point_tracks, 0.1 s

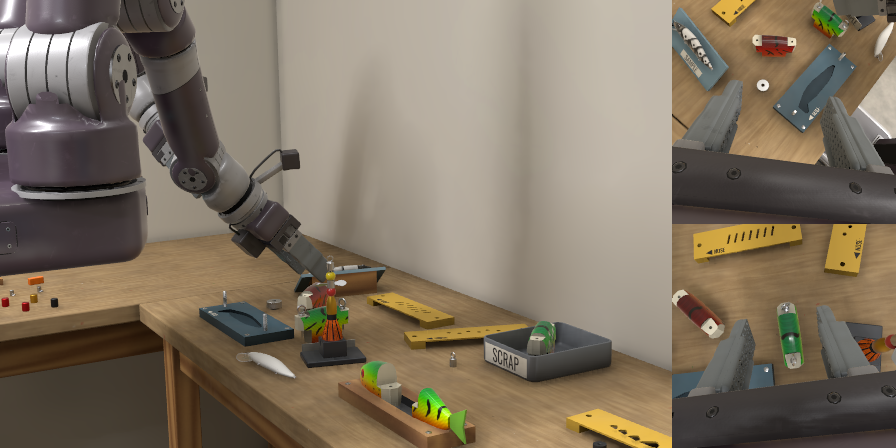R -35 58 1515, 65 62 45, 48 13 -87, 57. L -191 -64 1697, 63 74 -22, -50 18 -84, 71. Base. Camera 446, -3 -98 -18
0: (251.2, 211.0, 1.461)
1: (297.5, 260.3, 1.548)
2: (322.7, 269.1, 1.481)
10: (167.2, 126.5, 1.723)
11: (195.2, 186.6, 1.658)
12: (230.1, 178.0, 1.735)
base: (0.000, 0.000, 0.000)

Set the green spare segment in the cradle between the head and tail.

0: (250.6, 216.1, 1.461)
1: (296.7, 264.8, 1.548)
2: (321.8, 274.4, 1.482)
10: (167.9, 126.7, 1.724)
11: (195.9, 186.8, 1.659)
12: (230.7, 178.2, 1.736)
